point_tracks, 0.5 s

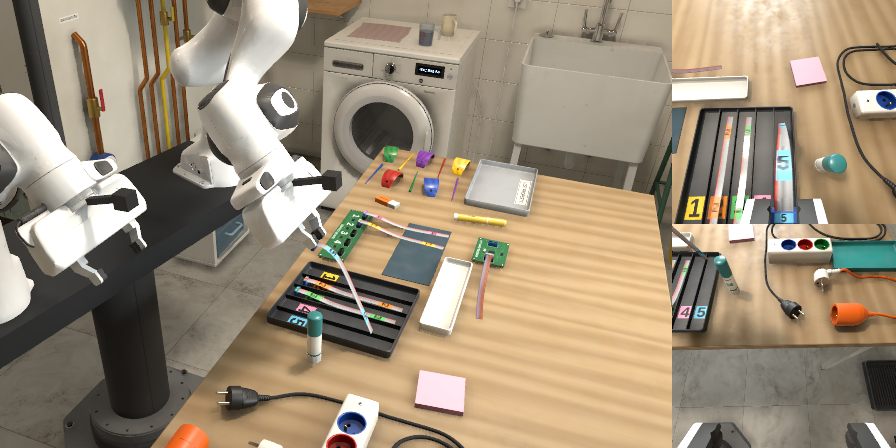R -330 53 946, 55 81 21, -36 46 -81, 80. L -37 20 1043, 56 81 18, -39 45 -80, 16. Camera 747, 4 -86 -51
0: (65.7, 193.3, 0.920)
1: (137.2, 242.1, 0.986)
2: (94.6, 275.6, 0.905)
10: (271.1, 176.1, 1.021)
11: (308.4, 240.2, 1.028)
12: (317.5, 230.0, 1.057)

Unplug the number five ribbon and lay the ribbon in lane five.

10: (269.0, 186.3, 1.034)
11: (308.0, 247.2, 1.048)
12: (313.0, 241.5, 1.064)
